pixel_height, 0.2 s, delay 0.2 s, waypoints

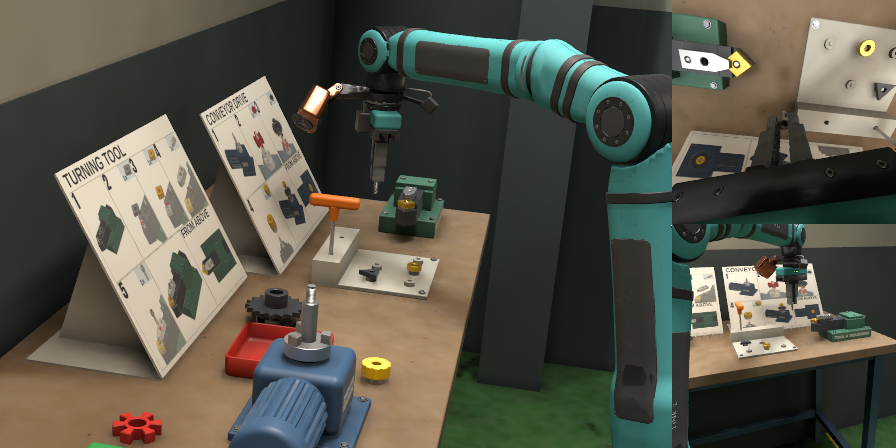R 111 498 1970, 0 100 0, 16 0 -99, 12. Camera 643, 2 29 96, 100 -7 0

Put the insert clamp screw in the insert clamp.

R391165152500427499488
